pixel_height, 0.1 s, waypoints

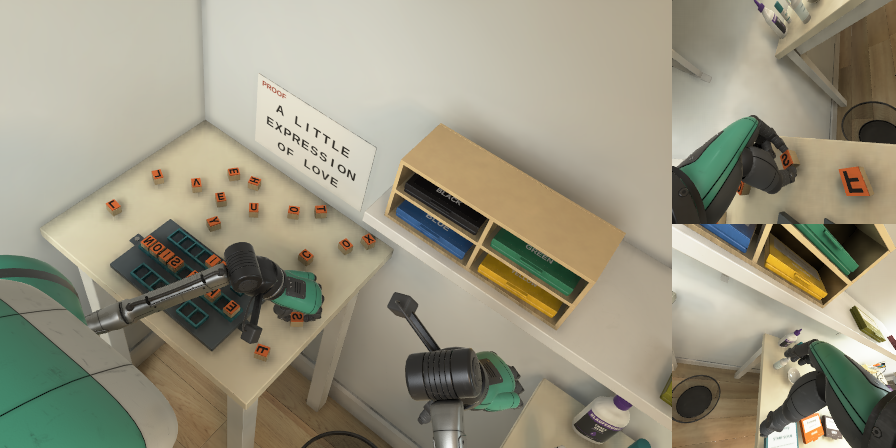R 277 787 354, 0 100 0, 88 0 47, 96, tips 15 -12 123, 21 106 124, 4 106 125, -13 107 122, -28 104 102. L 67 1037 609, -1 98 21, -100 0 -4, 11, tips 15 -28 124, 15 -64 126, 7 -43 74, -10 -41 66, -22 -39 60. Base. Camera 1060, 10 77 63, 99 -13 0

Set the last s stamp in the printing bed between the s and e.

R460398273 L297313032499501499489t501488497i502512496m500500497r500500498l501500498 B499500500
